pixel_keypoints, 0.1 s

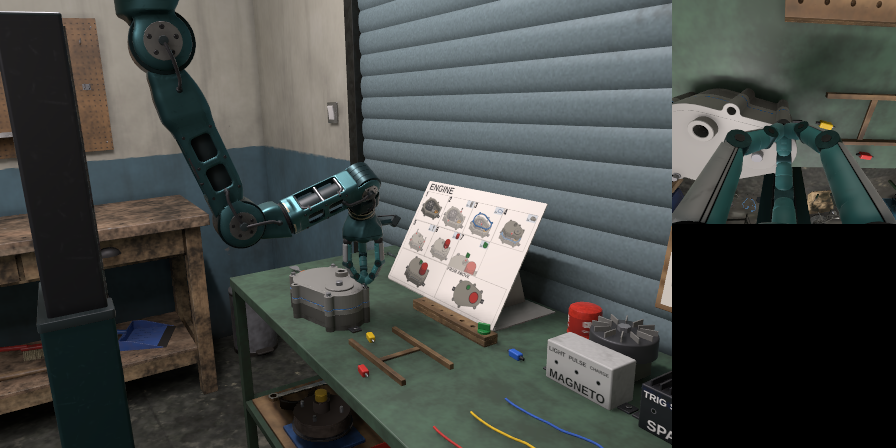R 65 123 1232, 5 97 22, -1 22 -97, 0, tips 0 -7 152, 6 4 152, -5 3 150. Base. Camera 520, -5 -97 -24

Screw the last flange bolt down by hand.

R525507502531578510521588493t500524483i470482474m527484478 B500500500
